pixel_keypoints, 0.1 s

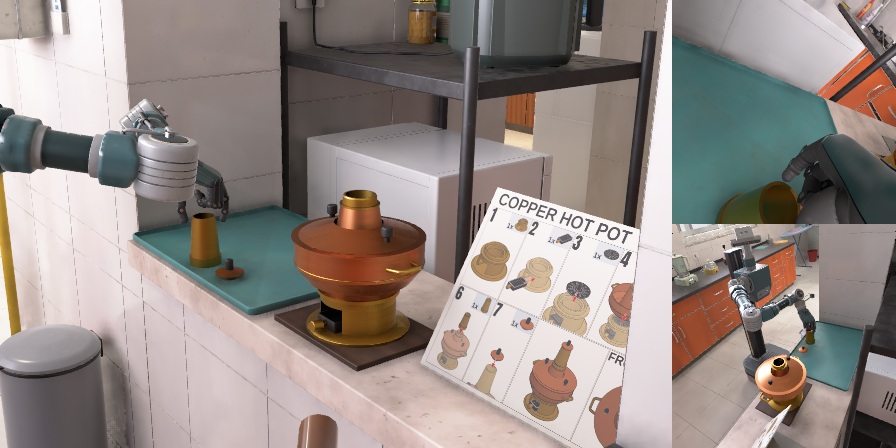R -265 -16 1743, 0 95 31, 99 -4 10, 41, tips 15 8 125, 15 84 126, 6 44 74, -10 40 66, -21 39 59. Base. Camera 629, 0 -95 -31

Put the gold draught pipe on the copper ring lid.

R365403501356490501380489500t500503500i499500500m500500501r499500500l500501500
